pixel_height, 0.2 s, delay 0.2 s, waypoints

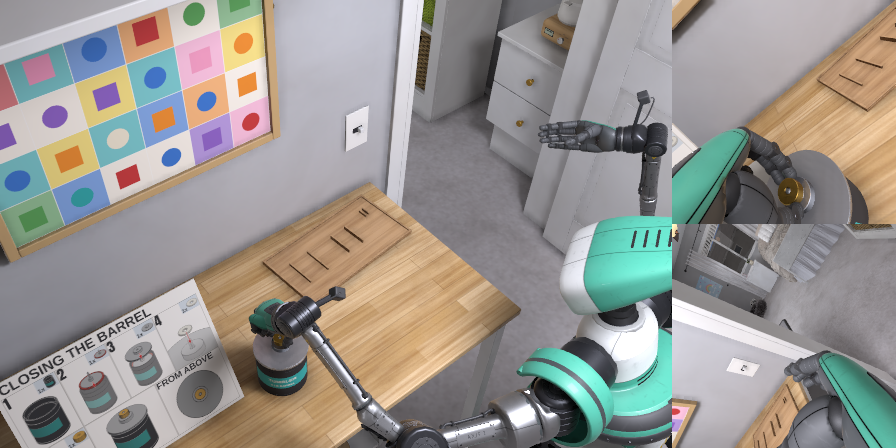R 539 1079 1336, -96 1 -26, -24 39 89, 96, tips 15 -12 123, 21 106 124, 4 106 125, -13 107 122, -28 104 102. L -105 1246 873, 0 100 1, 59 1 -80, 24, tips 15 -23 124, 24 -61 126, 6 -64 125, -10 -40 66, -21 -39 60. Base. Camera 1394, 1 72 69, 100 -1 0

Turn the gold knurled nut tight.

R556135315 L279335147500500500482t501483496i498507497m500509497r500500497l501500497 B500500500
